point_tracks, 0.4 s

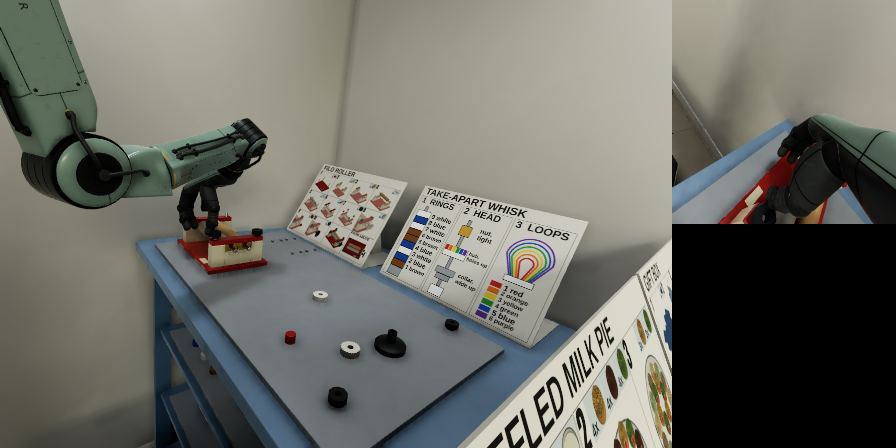R -342 6 841, -12 96 24, -86 -22 46, 48, tips 21 25 148, 31 93 150, 8 93 149, -13 48 80. Base. Camera 370, 13 -96 -25
0: (200.8, 178.0, 0.812)
1: (209.0, 228.5, 0.826)
2: (190.7, 222.3, 0.857)
3: (0.021, 0.025, 0.148)
4: (0.031, 0.093, 0.150)
5: (0.008, 0.093, 0.149)
6: (-0.013, 0.048, 0.080)
base: (0.000, 0.000, 0.000)

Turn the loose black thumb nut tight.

0: (211.6, 179.8, 0.799)
1: (220.5, 231.3, 0.812)
2: (199.9, 224.2, 0.846)
3: (0.019, 0.019, 0.149)
6: (-0.013, 0.049, 0.079)
